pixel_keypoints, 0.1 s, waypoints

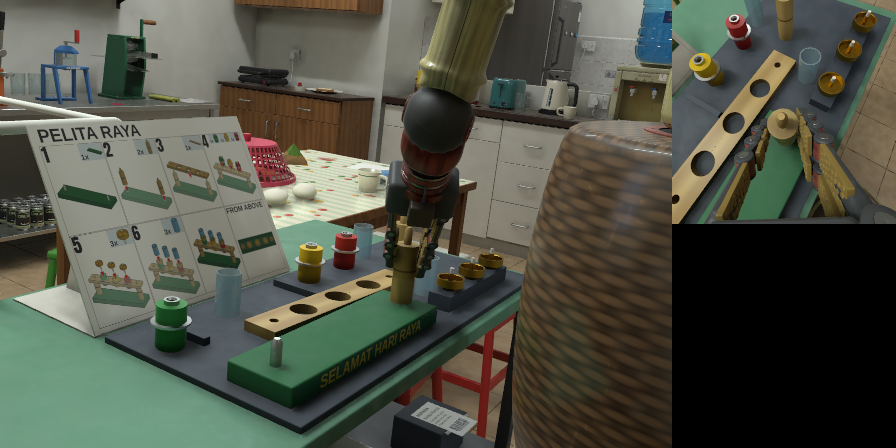R 105 49 1045, -6 63 78, 99 11 -2, 32. Camera 410, 9 -96 -25

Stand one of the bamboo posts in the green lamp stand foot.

R580474501555548501582553501
